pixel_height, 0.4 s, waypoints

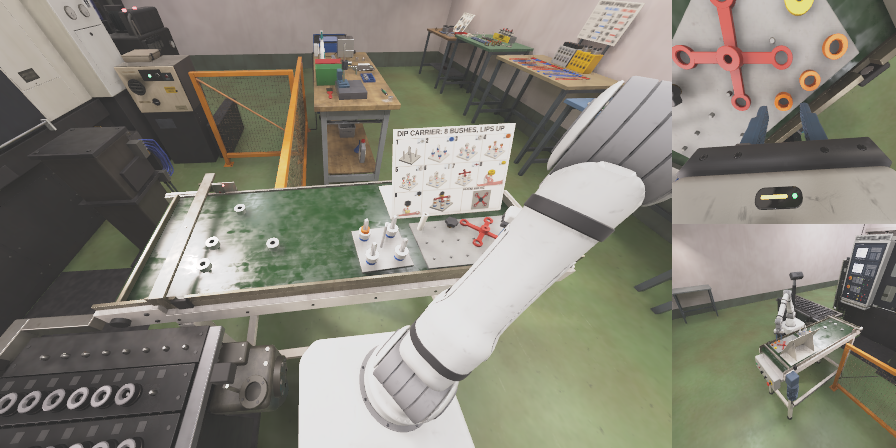R 515 543 401, 0 100 -1, 83 0 -55, 42. Base. Head -6 48. Camera 597, 0 74 67, 100 0 0

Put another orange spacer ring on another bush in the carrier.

R501250023500500500500 B500500500
